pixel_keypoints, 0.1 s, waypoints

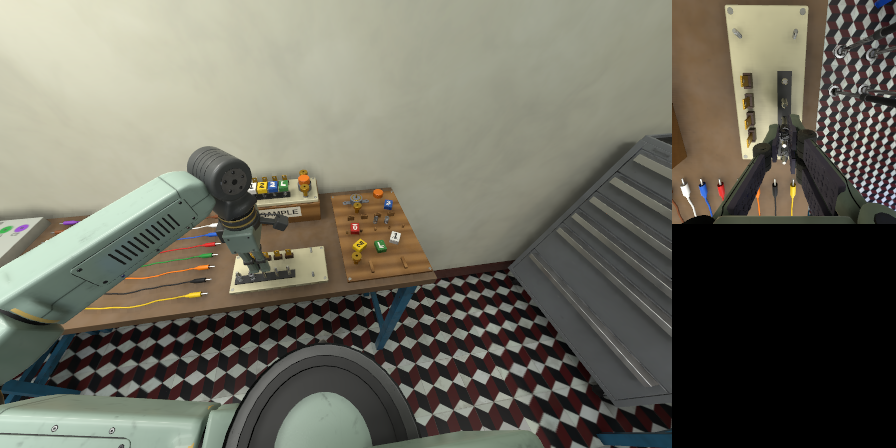R -179 91 524, 0 68 73, 15 72 -68, 10. Base. Head -7 47. Camera 516, 0 -68 -73

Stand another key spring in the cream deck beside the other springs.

R410512525425555516425567526 B500500500 E500499
